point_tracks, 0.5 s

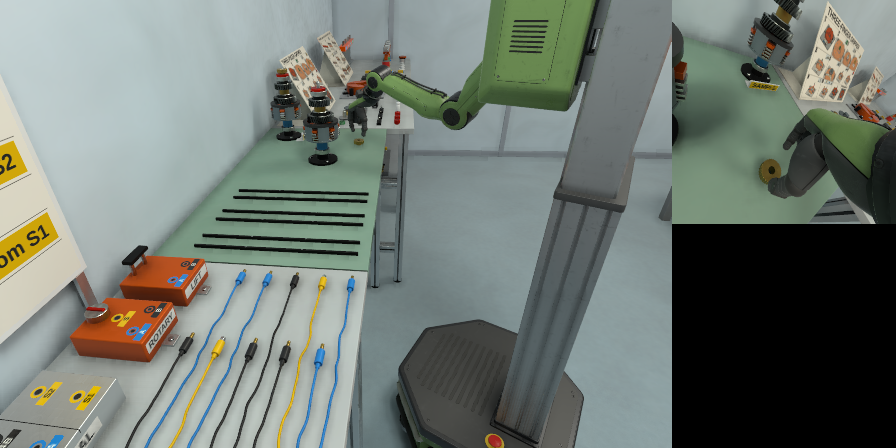R 80 -340 1450, 4 85 52, -54 -41 73, 32, tips 15 14 124, 15 79 125, 6 43 74, -10 40 66. Base. Camera 1303, -4 -86 -51
0: (356.4, 95.9, 1.388)
1: (361.2, 131.3, 1.431)
2: (352.9, 127.8, 1.469)
3: (0.015, 0.014, 0.124)
4: (0.015, 0.079, 0.125)
5: (0.006, 0.043, 0.074)
6: (-0.010, 0.040, 0.066)
base: (0.000, 0.000, 0.000)

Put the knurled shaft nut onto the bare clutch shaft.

0: (356.9, 100.3, 1.396)
1: (361.5, 135.4, 1.438)
2: (353.3, 132.0, 1.476)
6: (-0.010, 0.040, 0.065)
